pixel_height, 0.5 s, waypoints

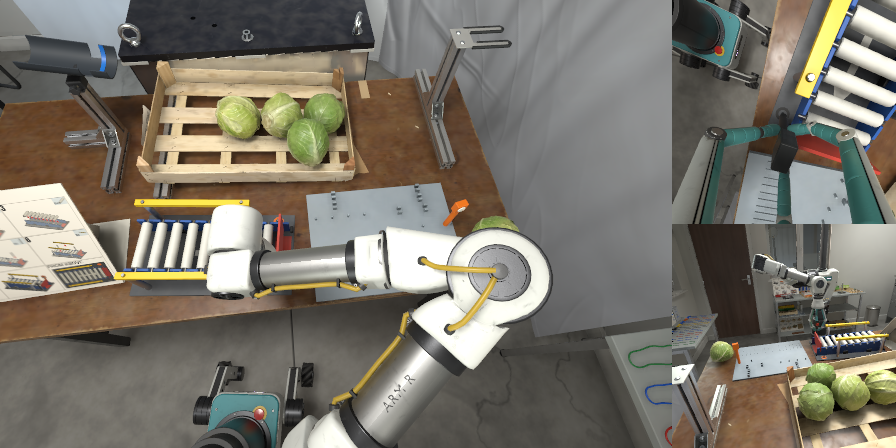R -139 764 206, 2 100 3, 15 -3 99, 9, tips 0 -12 198, 9 6 198, -9 5 198. Base. Camera 868, 3 91 41, 100 -3 0

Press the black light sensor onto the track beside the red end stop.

R268277095500500500516t500523491i471481484m528481484
